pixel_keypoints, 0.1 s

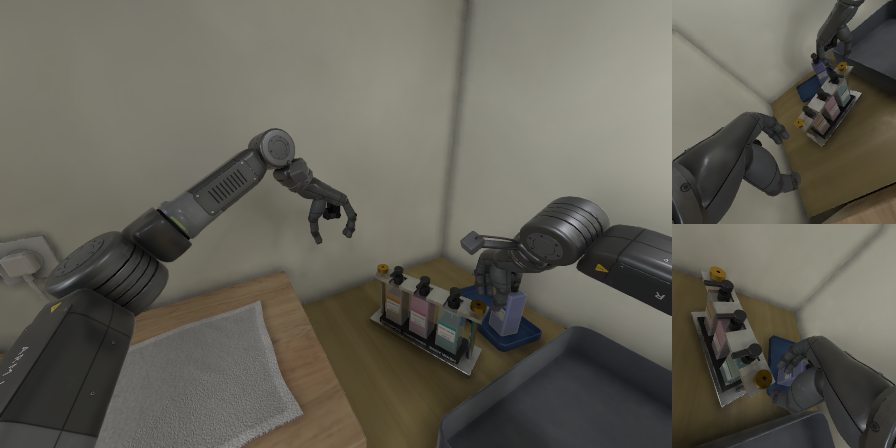R 308 145 507, 8 91 40, 12 -40 91, 30, tips 15 24 125, 24 69 125, 6 69 125, -10 40 66, -21 39 59. L -6 24 574, 7 92 39, -90 22 -36, 54, tips 15 -12 124, 24 -81 125, 6 -81 125, -10 -41 66, -22 -39 60. Base. Head 25 14. Camera 1291, -7 -91 -40

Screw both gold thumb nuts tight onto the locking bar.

R660541517654629522645606510t500500500i500500500m500500500r500500500l500500500 L492437500480521498512509502t500501500i501500500m500500500l500500500 B500500500 E499500
